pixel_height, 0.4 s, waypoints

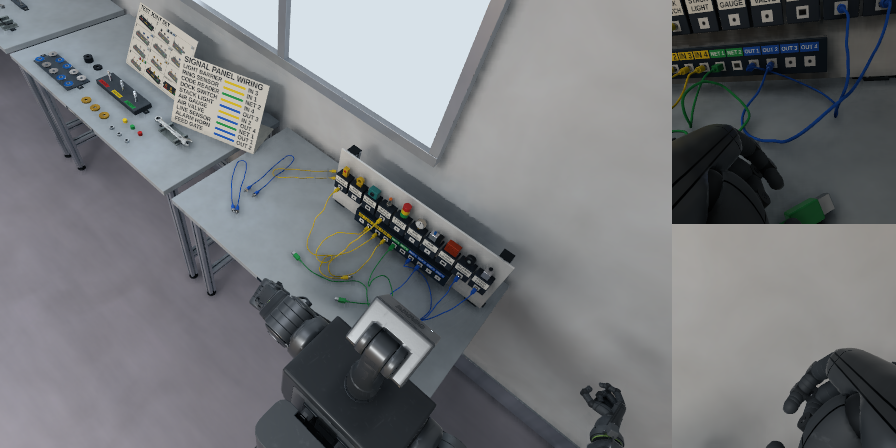R 762 1002 327, -21 26 94, 98 0 22, 14, tips 14 21 90, 15 58 92, 5 36 63, -8 34 55, -18 33 50. L 343 1366 559, 59 81 -4, -20 10 -97, 14, tips 14 -20 91, 14 -59 92, 5 -36 62, -8 -34 55, -18 -33 50. Base. Camera 1390, 10 79 60, 99 -13 0

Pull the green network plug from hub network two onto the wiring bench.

R592383388500500500501t500499500m500500500r500500500l500500500 L387341010517486498501t500500500i500500500m500500500r500500500l500500499 B500500500
